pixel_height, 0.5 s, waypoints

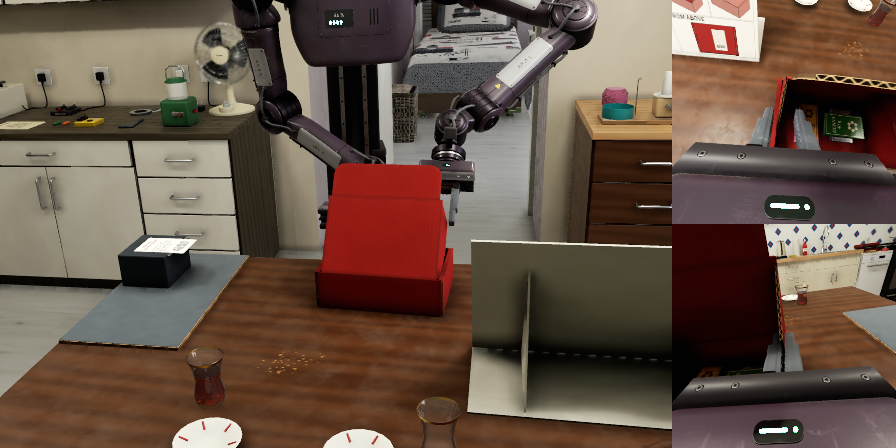R -33 543 1358, -29 11 -95, -96 1 29, 2. L 184 499 1320, -19 68 -71, -97 -2 23, 26. Base. Camera 658, -2 35 93, 100 5 0

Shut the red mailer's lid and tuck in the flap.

R333236115500500500498 L446174226500503499519 B500500500
